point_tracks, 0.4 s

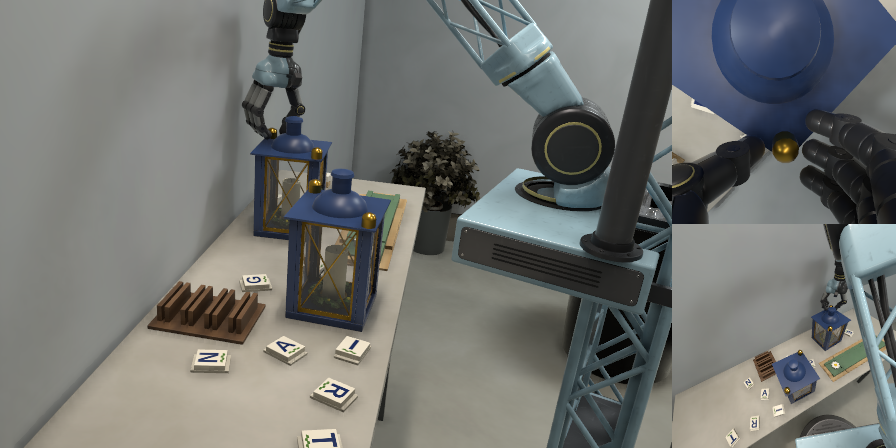R -155 -239 1644, -13 93 35, -87 6 -50, 35, tips 0 -30 175, 30 28 178, 0 28 178, -30 28 178. Camera 651, 7 -92 -38
0: (277.0, 77.9, 1.602)
1: (282.3, 126.7, 1.657)
2: (262.1, 126.5, 1.630)
3: (0.000, -0.030, 0.175)
4: (0.030, 0.028, 0.178)
5: (0.000, 0.028, 0.178)
6: (-0.030, 0.028, 0.178)

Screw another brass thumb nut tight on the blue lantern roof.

0: (275.7, 77.9, 1.601)
1: (281.9, 126.5, 1.657)
2: (261.8, 126.8, 1.631)
3: (0.000, -0.030, 0.176)
